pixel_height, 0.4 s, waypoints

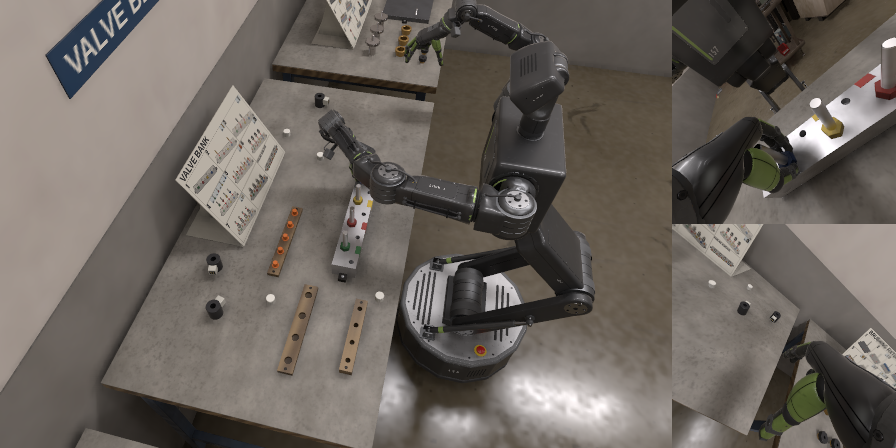R 303 994 1476, 1 100 0, -97 1 24, 96, tips 15 -12 123, 23 106 124, 6 106 125, -10 40 66, -21 39 60. L 80 1147 1061, 1 100 0, -96 1 27, 17, tips 21 -33 124, 25 -65 125, 6 -66 125, -10 -43 56, -22 -41 51. Base. Camera 1212, 0 80 61, 100 1 0

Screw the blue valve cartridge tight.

R423060218500500500500t500500500i499500500m499500500r500500500l500500500 L362177064500501500522t497516500i500486500m500487500r500502504l500500502 B500500500
